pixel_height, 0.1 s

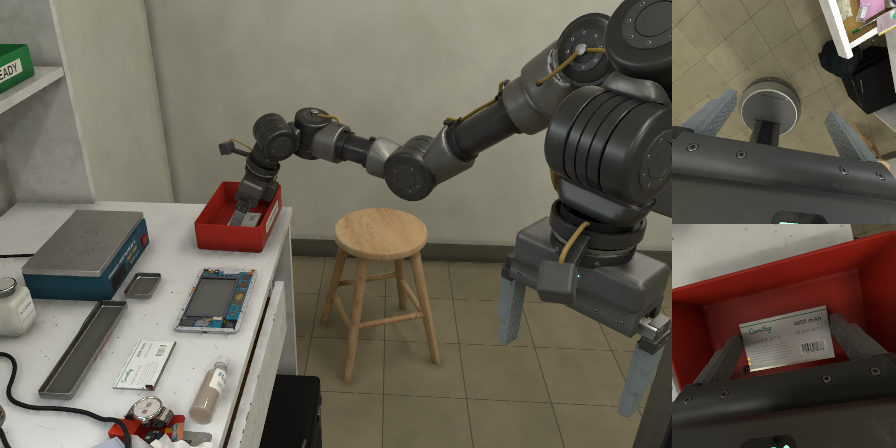R -211 636 1172, -42 91 5, 13 0 99, 107. L 202 381 430, 0 100 0, -65 0 76, 110. Camera 656, 0 49 87, 100 1 0

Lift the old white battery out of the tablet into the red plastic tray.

R238218019500500500503 L564361275
